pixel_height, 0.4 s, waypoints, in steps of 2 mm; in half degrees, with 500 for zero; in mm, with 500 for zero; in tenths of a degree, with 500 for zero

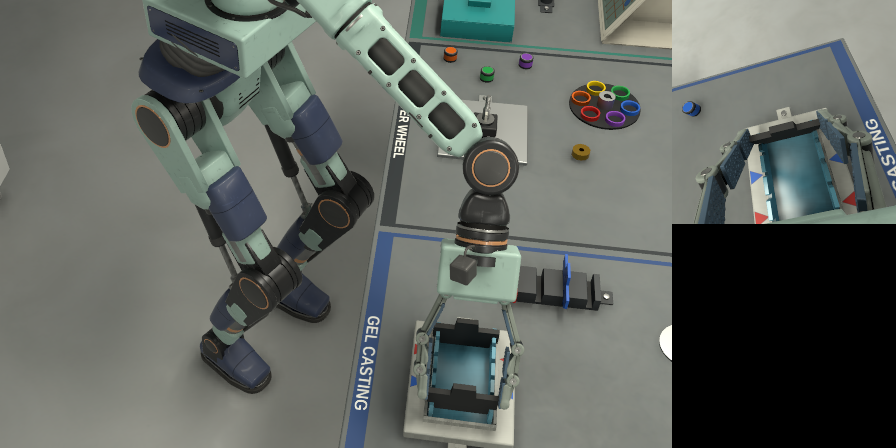R 158 978 630, -9 79 -61, -99 0 15, 87. Base. Camera 1850, 0 73 68, 100 0 0

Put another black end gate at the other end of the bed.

R462392431500500500494
